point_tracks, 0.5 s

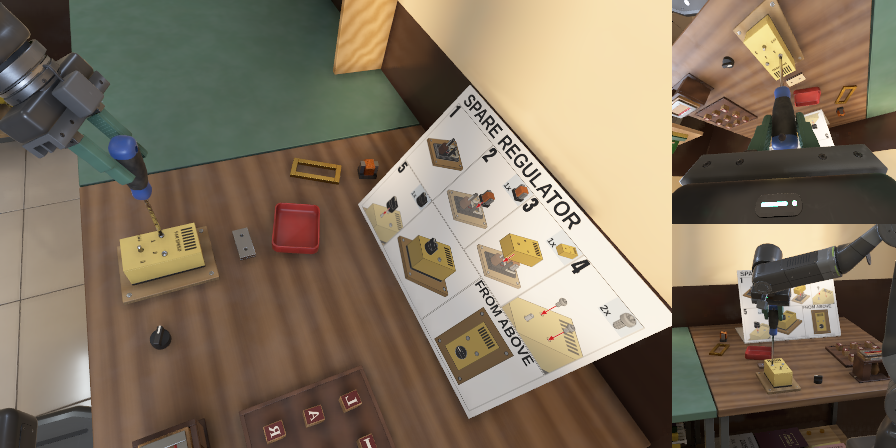R -264 -78 503, 43 56 71, 9 -81 59, 33. Camera 1363, 12 -58 -81
0: (36.4, 85.4, 0.418)
1: (119.0, 176.9, 0.487)
2: (135.5, 147.1, 0.518)

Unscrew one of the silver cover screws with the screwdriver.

0: (57.4, 80.9, 0.412)
1: (121.3, 177.4, 0.490)
2: (137.1, 148.8, 0.520)
